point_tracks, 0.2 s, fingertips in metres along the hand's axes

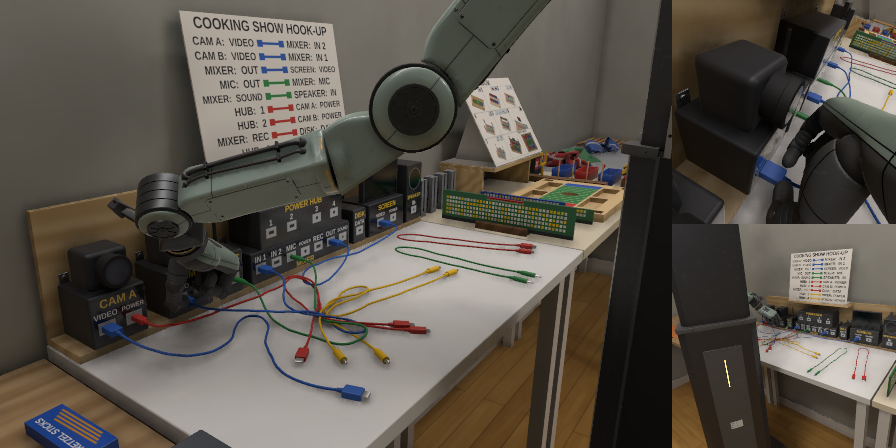R -244 133 934, -30 85 44, 52 -24 82, 9, tips 20 36 128, 24 75 132, 8 54 76, -13 52 67. Base. Camera 426, -1 -96 -27
0: (204.2, 242.5, 0.881)
1: (184.0, 304.9, 0.922)
2: (196.6, 298.9, 0.945)
3 thumb: (0.020, 0.036, 0.128)
4 index: (0.024, 0.075, 0.132)
5 middle: (0.008, 0.054, 0.076)
6 ring: (-0.013, 0.052, 0.067)
base: (0.000, 0.000, 0.000)

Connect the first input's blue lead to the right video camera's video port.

0: (208.9, 236.2, 0.870)
1: (186.2, 300.7, 0.907)
2: (202.6, 292.8, 0.938)
3 thumb: (0.021, 0.030, 0.128)
4 index: (0.023, 0.081, 0.131)
5 middle: (0.008, 0.054, 0.083)
6 ring: (-0.013, 0.050, 0.073)
base: (0.000, 0.000, 0.001)
